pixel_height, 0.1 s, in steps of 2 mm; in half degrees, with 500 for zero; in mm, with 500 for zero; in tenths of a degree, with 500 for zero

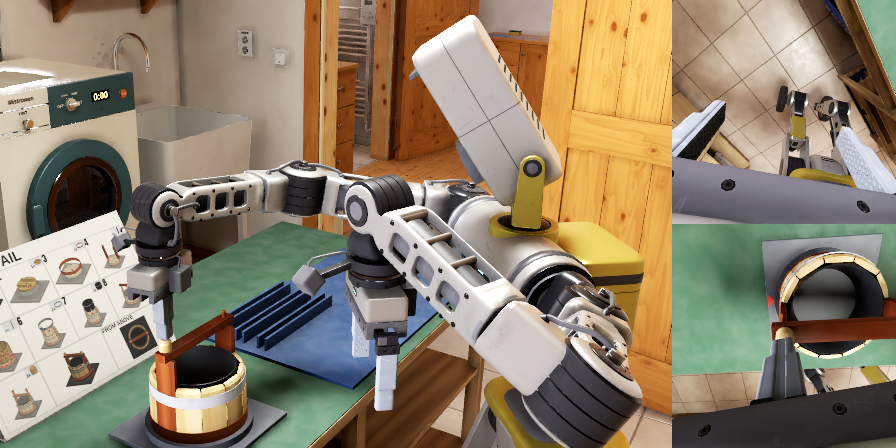R -257 596 1124, 1 100 0, 36 0 93, 0. L 54 487 827, 0 100 0, -19 0 98, 110. Base. Camera 1638, 1 34 94, 100 -2 0

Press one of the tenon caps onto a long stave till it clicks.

R164332518500500500501 L371371575 B500500500
